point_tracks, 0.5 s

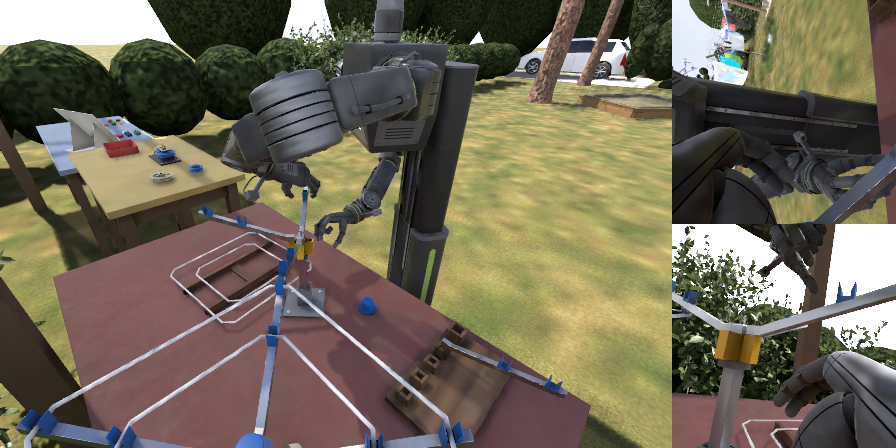R -23 49 890, -33 89 -33, -79 -45 -42, 40, tips 12 13 104, 20 65 105, 5 65 105, -8 34 56, -17 33 50. L -87 -77 787, 5 40 92, -99 12 0, 40, tips 12 -13 105, 20 -66 105, 5 -65 105, -9 -34 55, -18 -33 50. Base. Camera 641, 1 -86 -52
0: (340.2, 203.8, 0.929)
1: (335.0, 244.1, 0.903)
2: (318.5, 235.4, 0.877)
3: (0.012, 0.013, 0.104)
4: (0.020, 0.065, 0.105)
5: (0.005, 0.065, 0.105)
6: (-0.008, 0.034, 0.056)
7: (-0.017, 0.033, 0.050)
10: (292.6, 166.6, 0.677)
11: (289.1, 194.5, 0.787)
12: (312.5, 191.6, 0.787)
13: (0.012, -0.013, 0.105)
14: (0.020, -0.066, 0.105)
15: (0.005, -0.065, 0.105)
16: (-0.009, -0.034, 0.055)
17: (-0.018, -0.033, 0.050)
base: (0.000, 0.000, 0.000)

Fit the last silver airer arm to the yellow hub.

0: (340.2, 203.8, 0.929)
1: (335.0, 244.1, 0.903)
2: (318.4, 235.3, 0.878)
3: (0.013, 0.012, 0.105)
5: (0.005, 0.066, 0.105)
7: (-0.018, 0.033, 0.049)
10: (280.0, 154.9, 0.650)
11: (280.7, 190.0, 0.755)
12: (302.5, 178.9, 0.764)
13: (0.013, -0.012, 0.105)
14: (0.019, -0.066, 0.105)
17: (-0.018, -0.033, 0.049)
